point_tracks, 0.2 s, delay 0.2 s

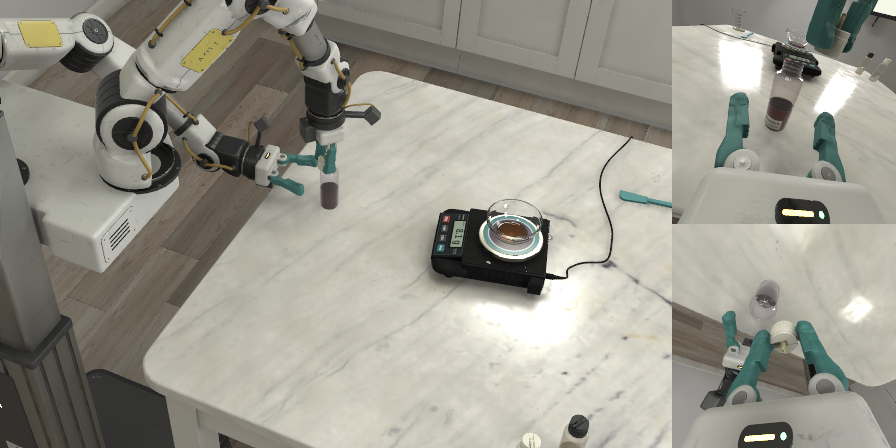R -19 -119 1752, -1 72 69, 37 65 -67, 26. L -60 -95 1835, 95 25 -17, -29 66 -69, 72. Camera 1265, 1 -72 -69
0: (324.9, 105.9, 1.669)
1: (320.0, 151.0, 1.767)
2: (329.0, 166.1, 1.736)
10: (245.7, 159.1, 1.855)
11: (296.4, 188.9, 1.803)
12: (311.5, 159.1, 1.866)

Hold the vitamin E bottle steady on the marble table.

0: (326.1, 103.5, 1.674)
1: (322.1, 150.3, 1.769)
2: (329.3, 162.0, 1.745)
10: (252.0, 161.5, 1.855)
11: (302.9, 191.4, 1.803)
12: (317.8, 161.5, 1.867)
